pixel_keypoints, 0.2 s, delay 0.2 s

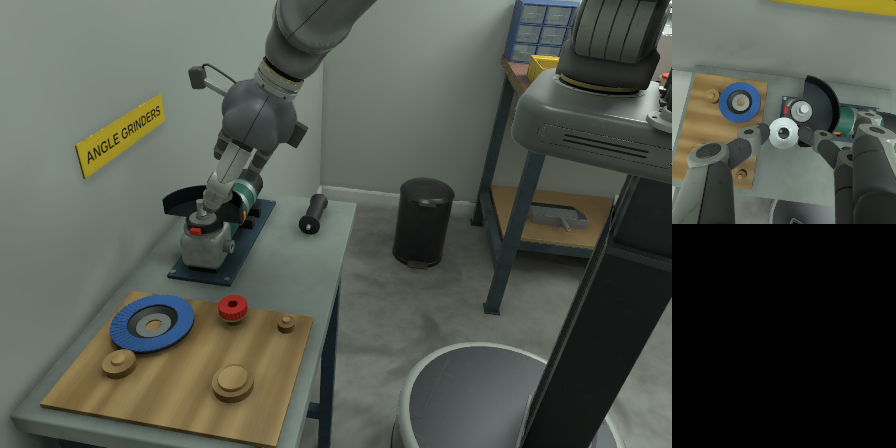R -171 -52 698, -52 71 49, 8 -52 85, 35, tips 0 -31 175, 30 103 173, 0 28 177, -30 95 176. Camera 512, 4 -84 -53

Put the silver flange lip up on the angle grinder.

R398351561363452567370435546t500513495i500505497m500478493r500500500
